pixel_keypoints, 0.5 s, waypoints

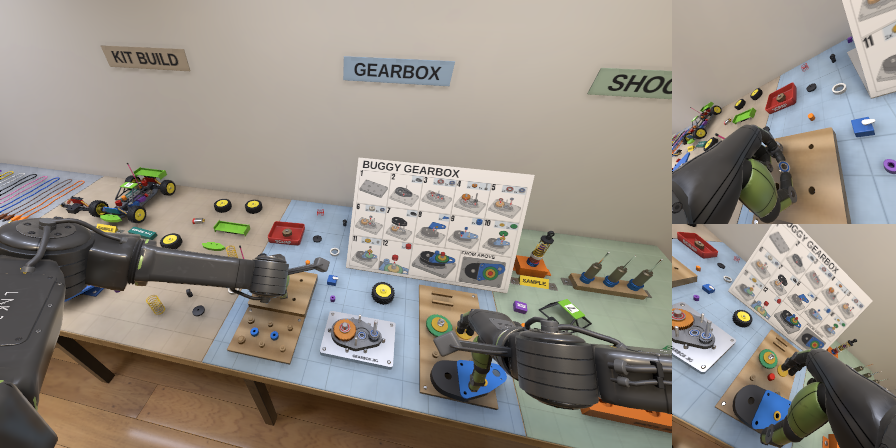R 236 230 514, 0 76 65, 20 -63 75, 84, tips 15 -3 125, 24 96 125, 6 97 125, -10 40 66, -21 39 60. L -134 158 731, 0 71 70, 28 68 -68, 5, tips 18 -32 106, 18 -60 108, 7 -45 65, -10 -42 57, -22 -41 52. Base. Camera 627, 0 -76 -65

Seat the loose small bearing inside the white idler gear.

R655636500t500500500i500500500m500500500r500499500l500500500 L437557493451604501450594494t500498498i501504498m500500500r500500500l501500501 B500500500
